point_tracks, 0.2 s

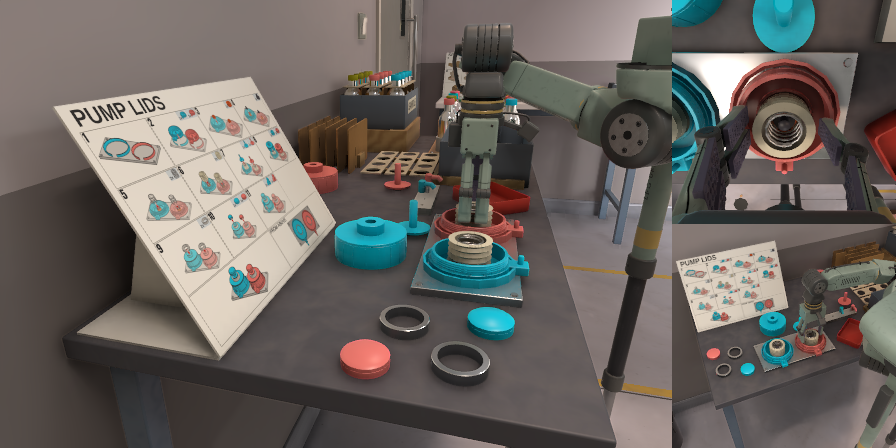R 229 -31 796, 3 94 35, 30 -34 89, 70. Base. Camera 315, -2 -94 -35
0: (478.8, 132.2, 0.754)
1: (471.9, 213.4, 0.756)
2: (474.1, 196.6, 0.836)
base: (0.000, 0.000, 0.000)

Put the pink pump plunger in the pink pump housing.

0: (479.2, 121.1, 0.750)
1: (472.2, 202.8, 0.752)
2: (474.3, 186.9, 0.832)
